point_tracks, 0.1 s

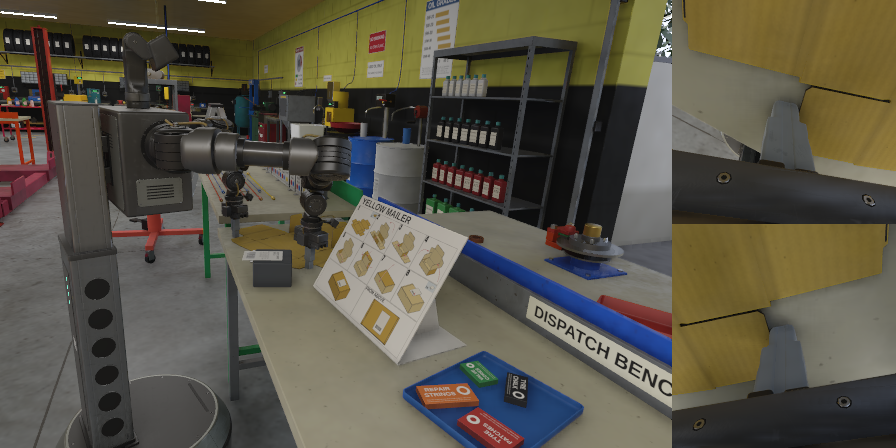R -87 131 1397, -8 95 31, 72 26 -64, 0. L -384 39 1664, -2 97 25, 73 18 -66, 0. Base. Camera 1327, 5 -96 -28
0: (310.3, 228.4, 1.361)
1: (306.0, 262.6, 1.404)
2: (310.2, 264.7, 1.391)
10: (233.4, 202.5, 1.634)
11: (236.2, 233.8, 1.657)
12: (233.2, 232.7, 1.671)
base: (0.000, 0.000, 0.000)

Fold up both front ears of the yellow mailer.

0: (309.6, 228.9, 1.362)
1: (304.9, 263.0, 1.406)
2: (309.2, 265.1, 1.393)
10: (234.7, 200.9, 1.627)
11: (237.7, 232.3, 1.649)
12: (234.6, 231.3, 1.663)
